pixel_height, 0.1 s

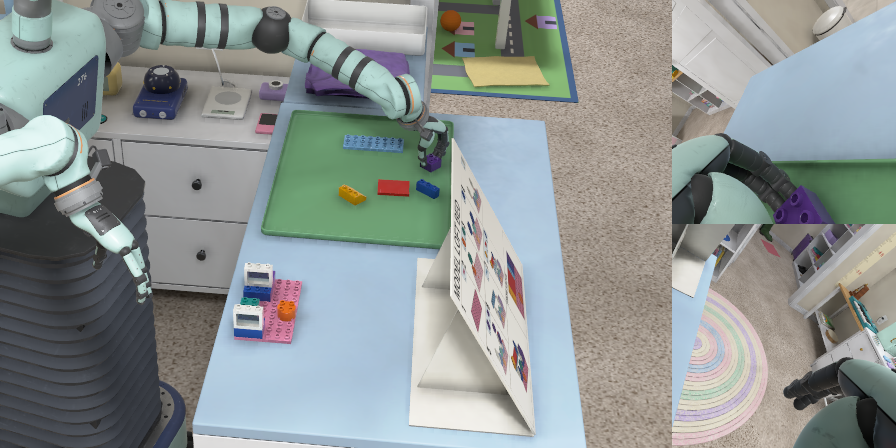R -274 933 1146, 0 100 0, 77 0 -64, 81, tips 13 -10 103, 18 89 104, 3 90 105. L 227 1179 1862, 0 100 0, -73 0 -69, 27, tips 13 -19 104, 18 -58 105, 4 -59 105. Base. Camera 1204, 2 59 81, 100 -3 0

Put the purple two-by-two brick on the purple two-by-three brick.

R120277272t500500500 L428153040500501500485t501480495i499513497m500508498 B500500500
